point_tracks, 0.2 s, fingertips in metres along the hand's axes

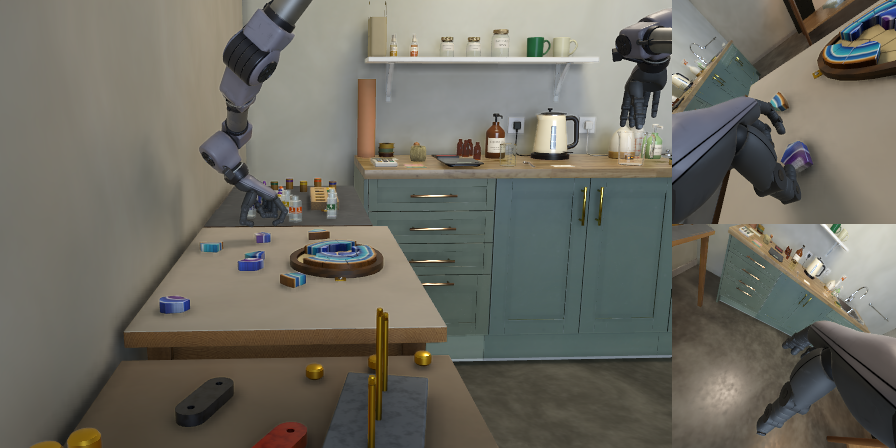R 679 -231 1481, 0 98 20, 22 -20 96, 96, tips 15 -12 123, 26 105 124, 5 106 125, -16 106 122, -40 102 103. L -184 7 1644, 0 98 20, -95 7 -32, 29, tips 15 -16 108, 24 -76 109, 5 -43 74, -11 -40 66, -27 -38 59. Base. Camera 375, 0 -98 -20
0: (637.3, 68.0, 1.457)
1: (638.2, 123.2, 1.426)
2: (626.9, 120.8, 1.537)
3 thumb: (0.015, -0.012, 0.123)
4 index: (0.026, 0.105, 0.124)
5 middle: (0.005, 0.106, 0.125)
6 ring: (-0.016, 0.106, 0.122)
7 little: (-0.040, 0.102, 0.103)
10: (261.1, 178.9, 1.620)
11: (252.8, 226.5, 1.636)
12: (271.6, 225.2, 1.652)
13 thumb: (0.015, -0.016, 0.108)
14 index: (0.024, -0.076, 0.109)
15 middle: (0.005, -0.043, 0.074)
16 ring: (-0.011, -0.040, 0.066)
17 little: (-0.027, -0.038, 0.059)
base: (0.000, 0.000, 0.000)

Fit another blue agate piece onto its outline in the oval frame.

0: (637.2, 67.9, 1.457)
1: (638.2, 123.2, 1.426)
2: (626.9, 120.8, 1.536)
10: (260.8, 181.9, 1.621)
11: (252.4, 229.5, 1.638)
12: (271.2, 228.1, 1.653)
13 thumb: (0.016, -0.016, 0.108)
14 index: (0.023, -0.076, 0.109)
16 ring: (-0.011, -0.040, 0.065)
17 little: (-0.028, -0.037, 0.059)
